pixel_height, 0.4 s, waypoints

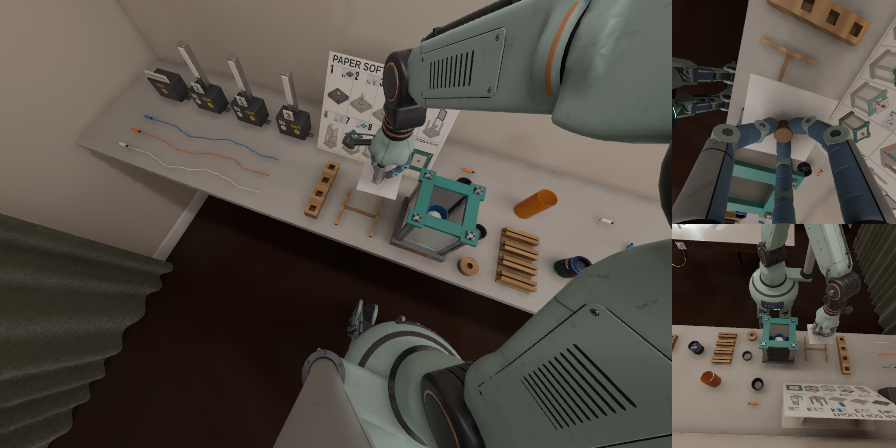R 116 481 323, 0 100 1, 50 -1 87, 15, tips 0 -16 146, 13 8 146, -14 8 146. Base. Camera 702, 0 93 36, 100 0 0

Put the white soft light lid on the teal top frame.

R442185255499507500485t500508497i489493494m509494495 B500500500
